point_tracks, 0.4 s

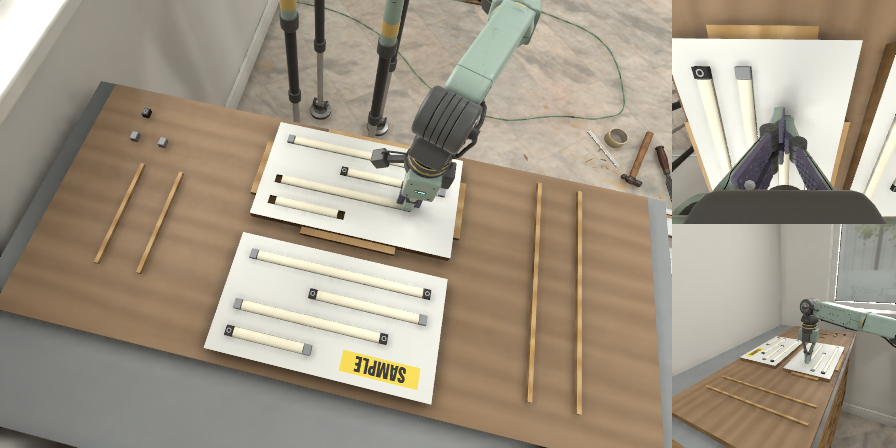R 136 -40 754, -3 39 92, -22 90 -38, 0. Base. Camera 737, 3 -37 -93
0: (423.0, 168.4, 0.643)
1: (409.1, 196.6, 0.758)
2: (407.5, 206.0, 0.750)
base: (0.000, 0.000, 0.000)

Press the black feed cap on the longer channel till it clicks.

0: (423.3, 169.6, 0.644)
1: (409.1, 196.8, 0.759)
2: (407.4, 206.5, 0.751)
